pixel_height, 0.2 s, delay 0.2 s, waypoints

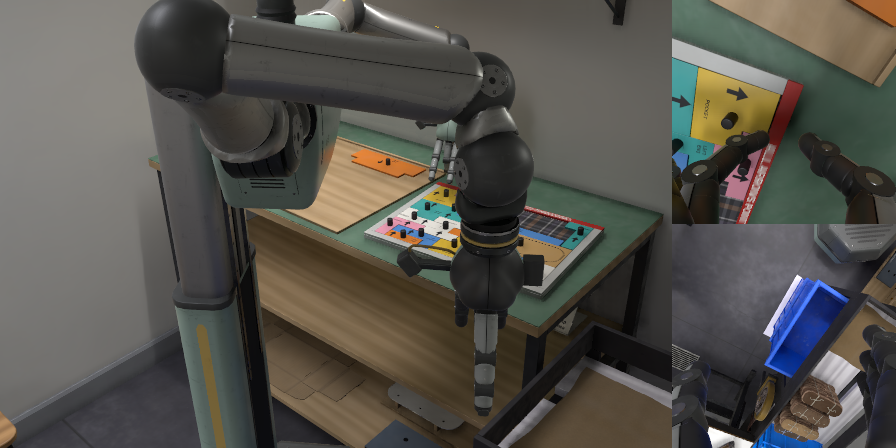R 140 534 653, 0 100 0, 15 0 99, 126, tips 0 -75 145, 23 74 147, 0 74 147, -23 74 147. L 266 799 1749, 0 100 -2, 41 1 91, 24, tips 0 22 145, 23 -102 129, 0 -20 147, -23 -98 133. Base. Camera 873, -2 48 88, 100 5 0

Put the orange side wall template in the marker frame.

R481354339500500500500i500500500m500500500r500500500 L432160074500462501501t500501499i500501501m500500500r500495495 B500500500
